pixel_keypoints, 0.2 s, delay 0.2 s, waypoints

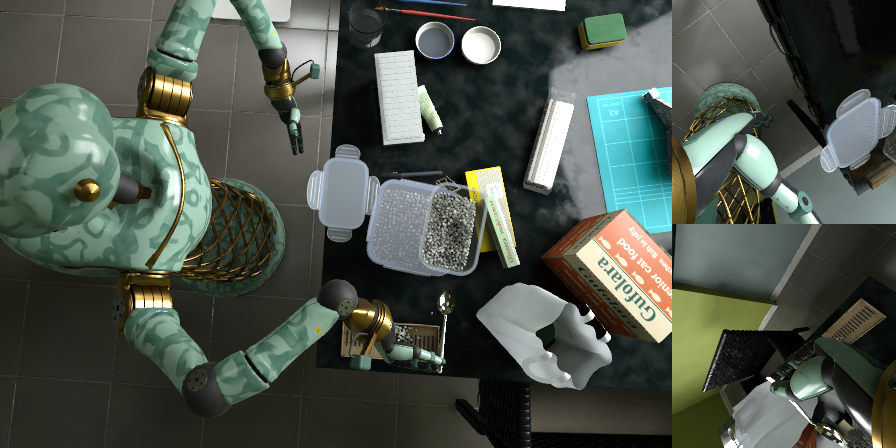R 154 216 789, 96 29 -1, -14 49 86, 0, tips 11 32 104, 18 41 105, 2 41 104. L -82 -161 1093, 19 98 -8, 1 -8 -100, 81, tips 13 31 89, 18 -110 90, 3 -111 91. Camera 1083, -1 -11 -99

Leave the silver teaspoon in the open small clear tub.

R532611512608642503605647504t500520492i499492497m503490494 L451306500460378500463394500t500500500i500500500m500500500
